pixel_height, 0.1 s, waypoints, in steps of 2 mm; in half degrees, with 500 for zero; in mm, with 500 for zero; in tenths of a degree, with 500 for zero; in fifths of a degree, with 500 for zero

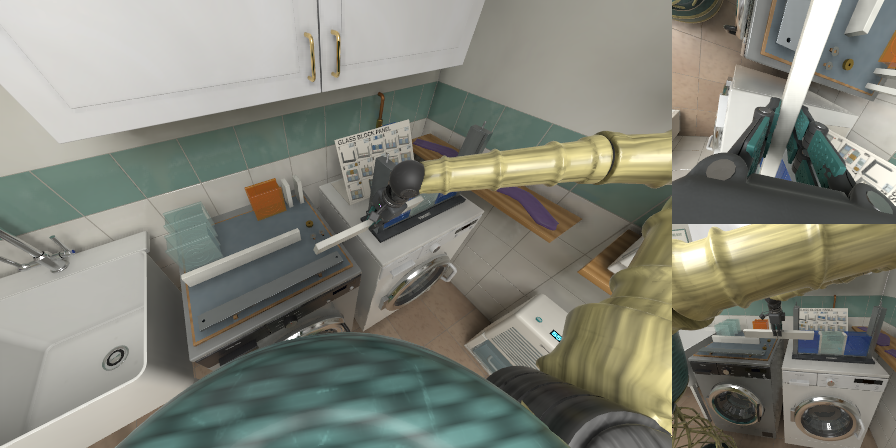R 124 535 493, -19 93 30, -48 -35 80, 20. Base. Head -8 48. Camera 1593, 0 75 67, 100 0 0

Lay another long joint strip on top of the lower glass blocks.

R387213532497502498492 B500500500 E500500
